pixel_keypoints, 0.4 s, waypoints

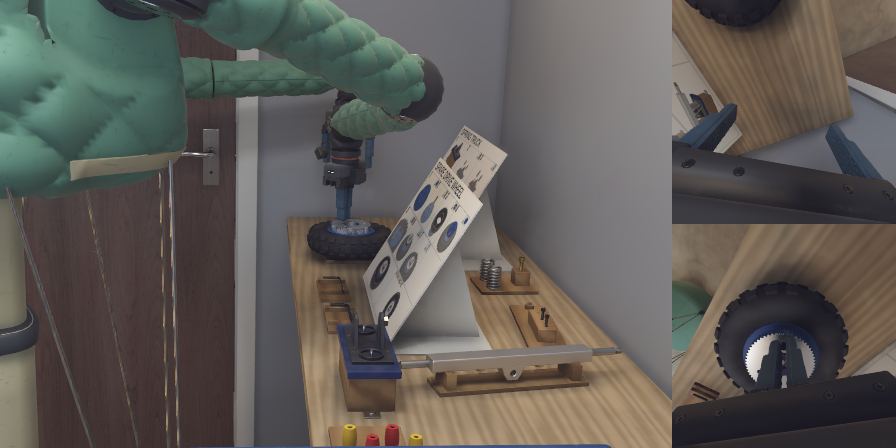R 18 -23 2103, -3 97 24, 57 -18 80, 7. L 28 -159 2280, -3 97 25, -85 -16 50, 110. Base. Camera 591, 3 -97 -25

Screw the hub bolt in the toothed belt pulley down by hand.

R508409500501487498512482503 L512333500 B500500500
